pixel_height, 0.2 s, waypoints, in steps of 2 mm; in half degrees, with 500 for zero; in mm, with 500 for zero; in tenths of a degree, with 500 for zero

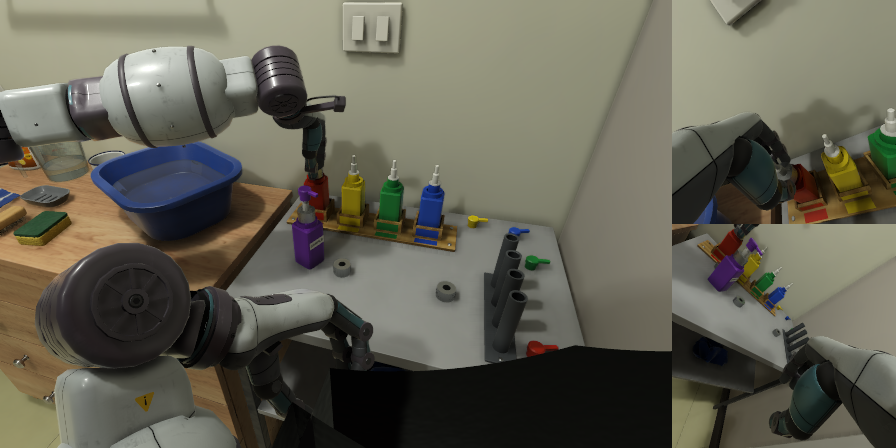R -19 395 248, 35 92 -17, 68 -12 72, 50, tips 22 23 154, 30 93 155, 6 93 154. L -55 366 763, 3 100 7, -11 8 -99, 25, tips 22 -35 153, 30 -82 155, 6 -78 154. Base. Camera 1306, -1 57 82, 100 2 0

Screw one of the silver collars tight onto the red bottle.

R325387455500500500501t500500500i500499500m500500500 L314164470496500502485t501490497i500507499m500503499 B500500500
